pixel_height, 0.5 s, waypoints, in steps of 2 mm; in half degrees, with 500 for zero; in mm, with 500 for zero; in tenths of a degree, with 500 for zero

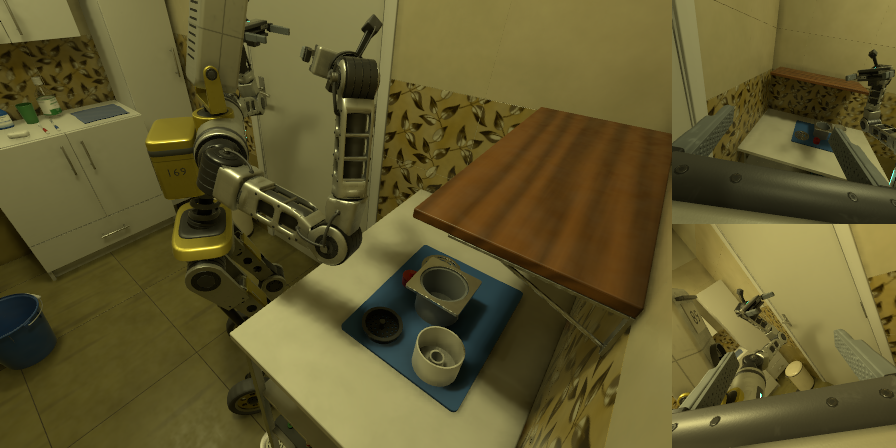R -9 153 774, -21 7 97, 92 34 18, 110. L -194 164 1214, 87 7 -50, -50 7 -86, 110. Base. Camera 1510, 0 60 80, 100 -1 0

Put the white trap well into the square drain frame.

R336070666491517504500 L274034673500500500500 B499500499
